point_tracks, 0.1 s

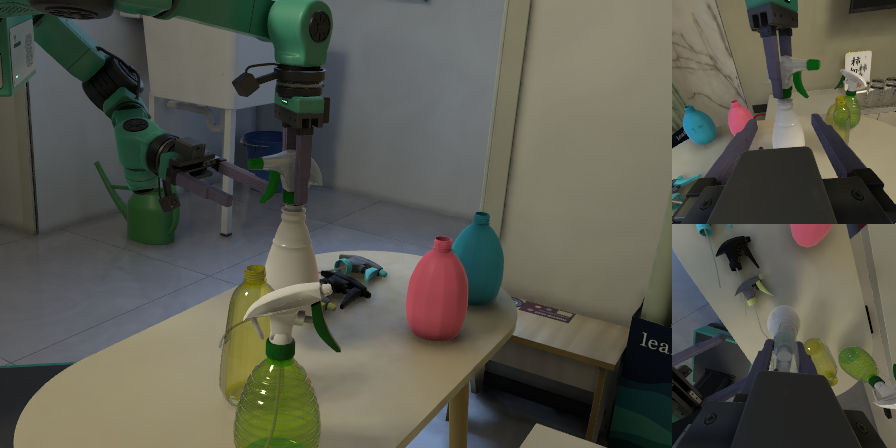R -58 -46 1068, -6 95 31, 45 31 -84, 31. L -136 -47 1124, 81 38 -45, -55 24 -80, 80. Camera 533, 6 -95 -31
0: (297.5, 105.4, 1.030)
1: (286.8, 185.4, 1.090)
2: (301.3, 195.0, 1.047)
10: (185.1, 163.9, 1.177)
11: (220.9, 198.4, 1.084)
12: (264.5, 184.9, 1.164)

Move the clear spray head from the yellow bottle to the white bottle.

0: (294.5, 104.5, 1.035)
1: (287.1, 187.2, 1.079)
2: (294.8, 190.7, 1.064)
10: (185.1, 163.9, 1.177)
11: (220.9, 198.4, 1.084)
12: (264.5, 184.8, 1.164)
